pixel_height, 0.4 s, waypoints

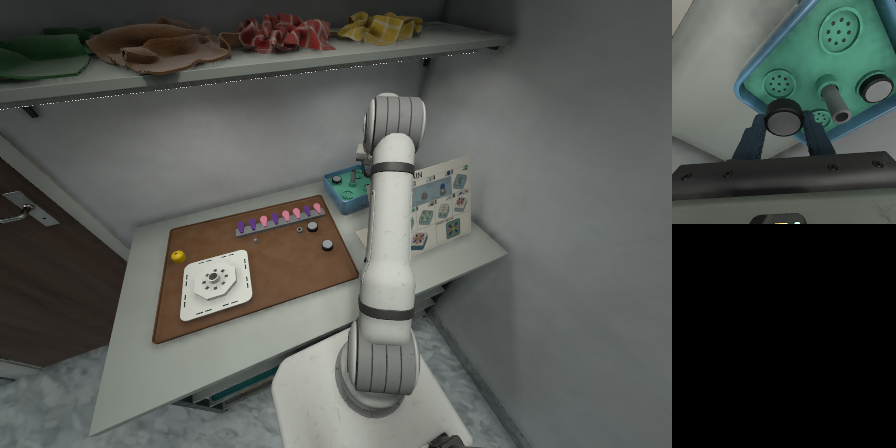R 138 554 799, 5 97 25, -98 0 21, 41. Base. Camera 707, 0 74 67, 100 0 0

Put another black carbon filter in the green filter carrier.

R369178114500502500498 B500500500
